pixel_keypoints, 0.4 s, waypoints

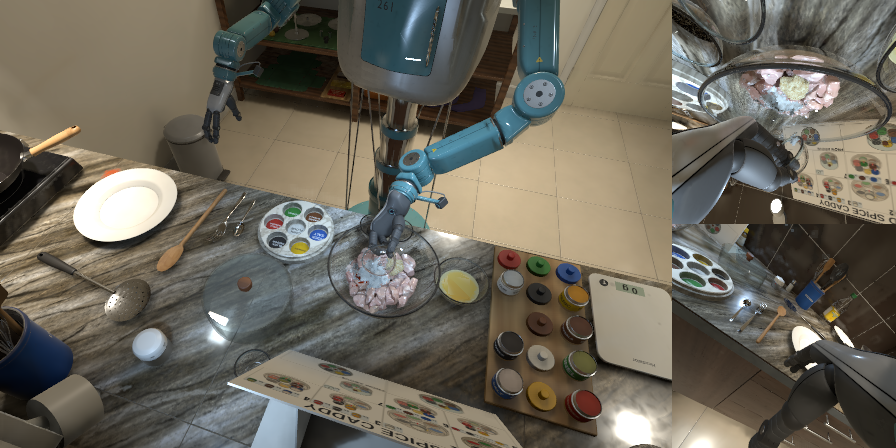R -322 -282 1124, 1 63 78, -47 69 -55, 96, tips 15 -12 123, 21 106 124, 4 106 125. L 107 55 792, -10 61 -78, 69 -53 -50, 0, tips 13 -37 125, 24 -48 125, 6 -53 126. Base. Camera 796, -1 -63 -78

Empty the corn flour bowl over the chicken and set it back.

R380301500 L556499507555528492547540495t507461480i494516492m498518490 B500500500
